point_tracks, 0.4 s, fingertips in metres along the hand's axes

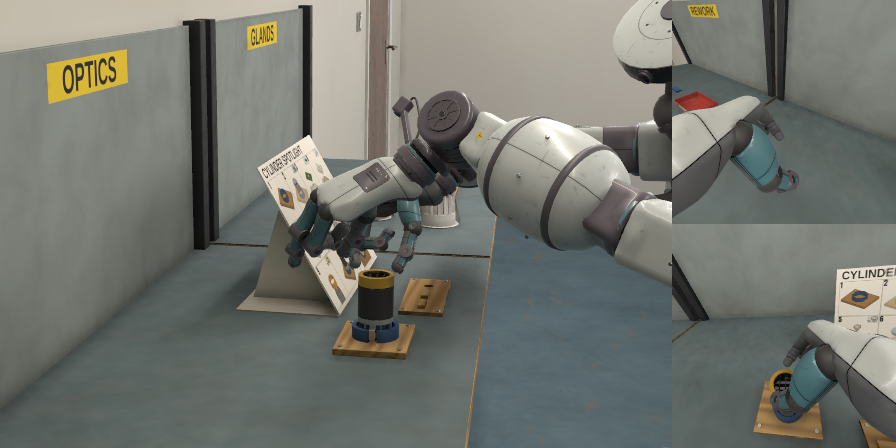R 68 59 1801, -20 91 -36, -94 -8 32, 32, tips 22 22 153, 22 94 155, 8 54 93. L -20 37 1521, -35 72 60, 78 -13 61, 42, tips 21 -15 153, 21 -100 155, 9 -54 93. Base. Camera 600, 1 -97 -22
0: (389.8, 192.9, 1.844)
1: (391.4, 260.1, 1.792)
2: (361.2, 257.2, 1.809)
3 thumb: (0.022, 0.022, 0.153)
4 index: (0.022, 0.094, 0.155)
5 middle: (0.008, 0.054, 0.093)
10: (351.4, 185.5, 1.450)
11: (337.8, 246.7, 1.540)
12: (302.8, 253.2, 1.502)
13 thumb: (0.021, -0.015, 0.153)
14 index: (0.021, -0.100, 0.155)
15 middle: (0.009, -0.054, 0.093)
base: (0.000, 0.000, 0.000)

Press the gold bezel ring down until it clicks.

0: (387.5, 188.3, 1.830)
1: (387.8, 258.6, 1.793)
2: (364.6, 256.4, 1.806)
3 thumb: (0.021, 0.031, 0.153)
4 index: (0.022, 0.084, 0.155)
10: (351.3, 185.4, 1.450)
11: (337.7, 246.6, 1.540)
12: (302.7, 253.1, 1.502)
